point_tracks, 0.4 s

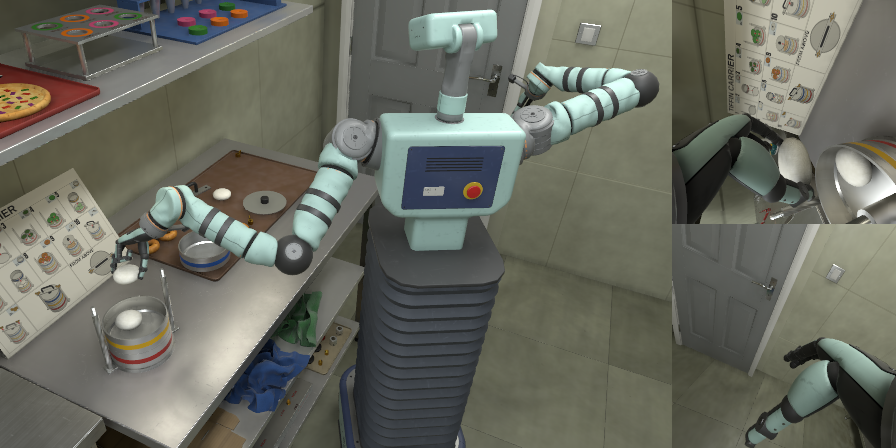R 601 -371 1816, -32 65 69, 56 -46 69, 81, tips 13 -10 103, 18 89 104, 3 90 105. L -482 110 1263, -17 98 2, 97 17 -18, 37, tips 14 -5 105, 13 -71 105, 6 -38 52. Base. Camera 1884, 4 -82 -57
0: (537.3, 81.1, 1.733)
1: (511.3, 116.0, 1.781)
2: (521.3, 106.4, 1.851)
3: (0.013, -0.010, 0.103)
4: (0.018, 0.089, 0.104)
5: (0.003, 0.090, 0.105)
10: (134.5, 219.5, 1.261)
11: (137.0, 273.1, 1.258)
12: (114.9, 268.5, 1.268)
13: (0.014, -0.005, 0.105)
14: (0.013, -0.071, 0.105)
15: (0.006, -0.038, 0.052)
base: (0.000, 0.000, 0.000)

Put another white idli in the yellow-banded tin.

0: (537.2, 81.1, 1.733)
1: (511.3, 116.0, 1.781)
2: (521.3, 106.4, 1.851)
10: (130.2, 253.9, 1.221)
11: (131.9, 308.7, 1.219)
12: (114.4, 305.7, 1.225)
13: (0.015, -0.017, 0.104)
14: (0.013, -0.061, 0.105)
